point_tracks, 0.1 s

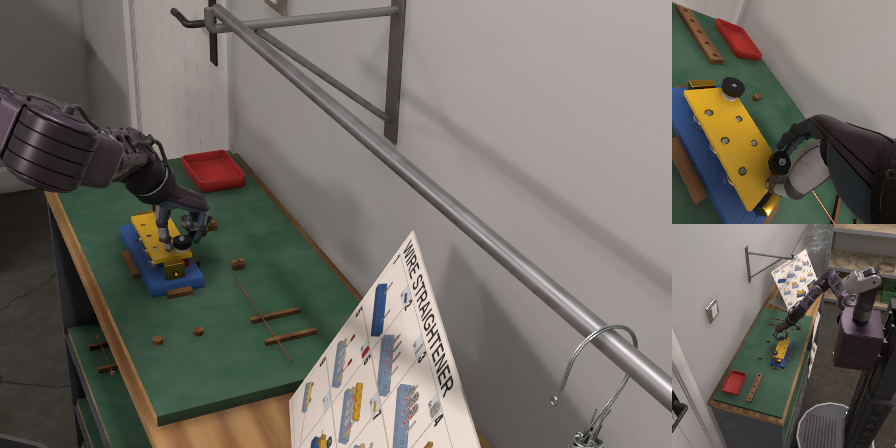R -242 24 1532, -4 88 47, 71 -30 63, 34, tips 12 15 104, 20 62 105, 6 63 105, -8 34 52, -18 33 47. Base. Camera 841, 3 -88 -47
0: (178.1, 169.0, 1.476)
1: (166.4, 244.1, 1.515)
2: (194.7, 233.3, 1.550)
3: (0.012, 0.015, 0.104)
4: (0.020, 0.062, 0.105)
5: (0.006, 0.063, 0.105)
6: (-0.008, 0.034, 0.052)
7: (-0.018, 0.033, 0.047)
base: (0.000, 0.000, 0.000)

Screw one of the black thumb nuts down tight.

0: (177.5, 168.6, 1.475)
1: (171.7, 243.8, 1.515)
2: (188.8, 232.2, 1.550)
3: (0.013, 0.021, 0.105)
4: (0.020, 0.058, 0.106)
5: (0.005, 0.058, 0.105)
6: (-0.008, 0.034, 0.056)
7: (-0.017, 0.033, 0.050)
